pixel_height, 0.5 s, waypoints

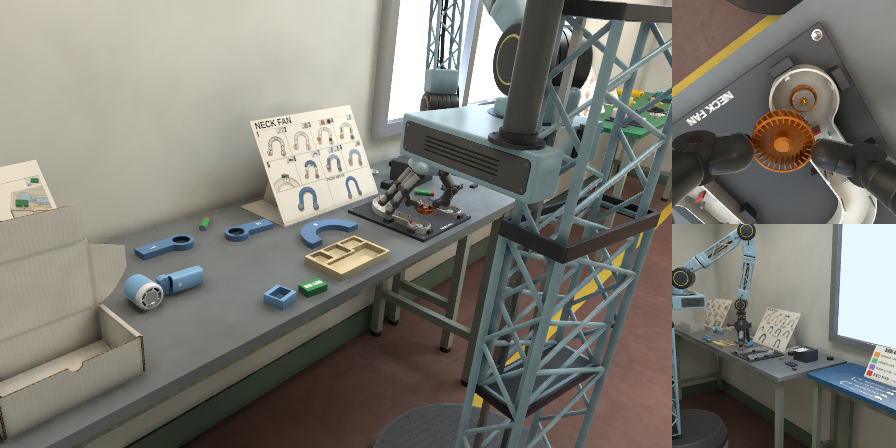R 287 556 1431, 0 100 1, -98 0 -20, 38, tips 0 -33 158, 30 111 167, 0 29 160, -30 115 165. Base. Camera 626, 3 40 92, 100 -7 0

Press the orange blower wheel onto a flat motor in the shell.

R419212060500486501485t500502499i500501500m500496499r500502498
